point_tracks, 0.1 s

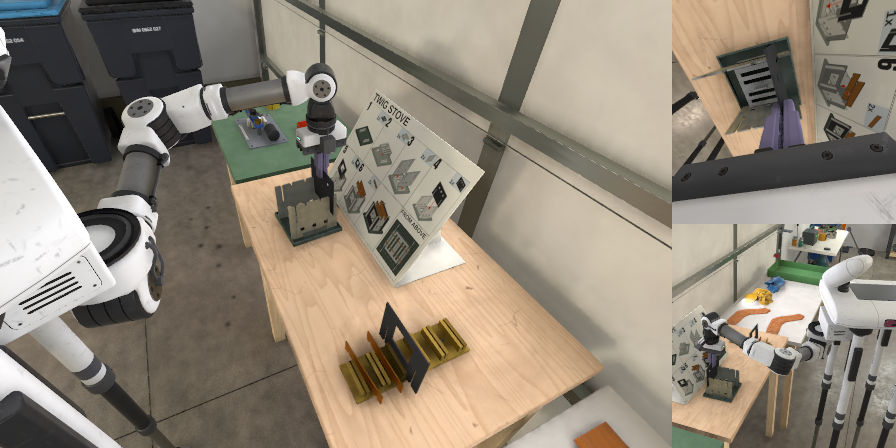R -36 -132 898, -2 74 67, 89 -29 35, 2. Base. Camera 653, 2 -75 -67
0: (320.3, 127.1, 0.818)
1: (316.9, 171.9, 0.895)
2: (324.8, 169.8, 0.902)
base: (0.000, 0.000, 0.000)

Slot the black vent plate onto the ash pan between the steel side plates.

0: (320.5, 134.2, 0.828)
1: (316.9, 177.9, 0.905)
2: (325.2, 175.7, 0.913)
